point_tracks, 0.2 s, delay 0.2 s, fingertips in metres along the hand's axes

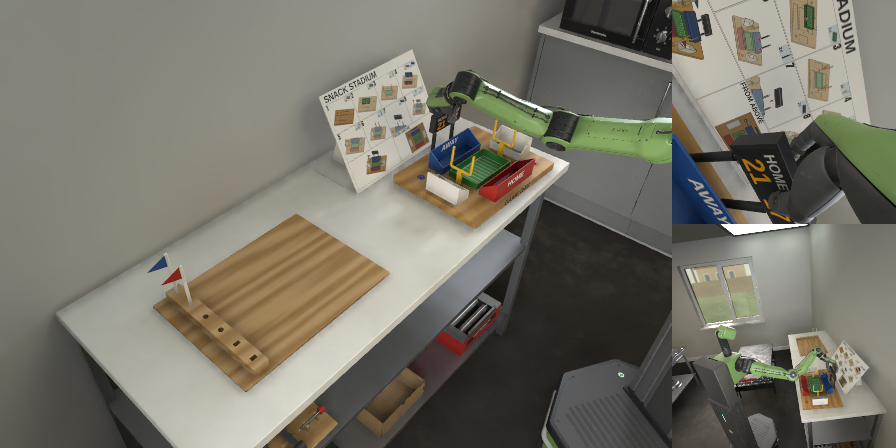R 327 -323 1753, 39 33 86, -76 -41 50, 14, tips 15 32 124, 21 61 125, 3 60 125, -12 58 122. Base. Camera 1917, 0 -76 -65
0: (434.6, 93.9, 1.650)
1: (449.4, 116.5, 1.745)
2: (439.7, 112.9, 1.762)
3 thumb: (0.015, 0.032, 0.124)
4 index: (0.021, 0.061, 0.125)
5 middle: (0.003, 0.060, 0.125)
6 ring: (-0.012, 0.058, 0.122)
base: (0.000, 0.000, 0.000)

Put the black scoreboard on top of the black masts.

0: (434.0, 96.7, 1.656)
1: (447.1, 118.3, 1.753)
2: (441.2, 116.1, 1.764)
3 thumb: (0.015, 0.042, 0.121)
4 index: (0.021, 0.056, 0.123)
5 middle: (0.004, 0.058, 0.124)
6 ring: (-0.013, 0.057, 0.122)
